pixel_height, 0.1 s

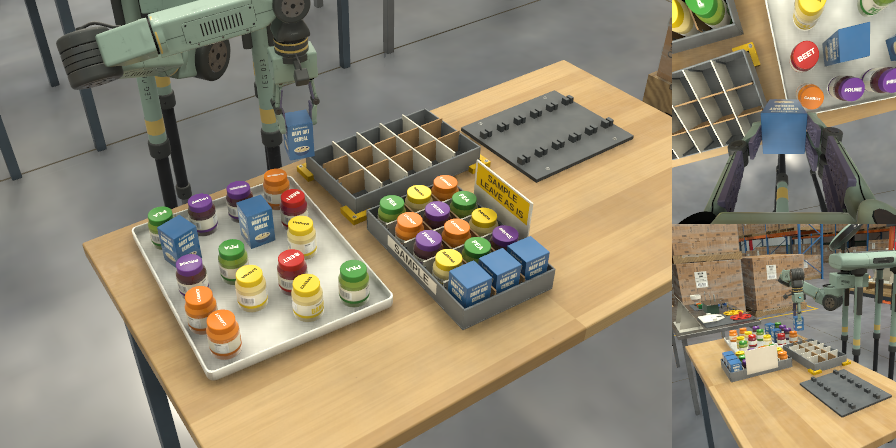R -111 824 1348, -1 100 0, -96 -1 -27, 51. Base. Camera 1009, -3 63 78, 100 4 0

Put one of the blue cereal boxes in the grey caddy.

R313109176500480500498 B500500500
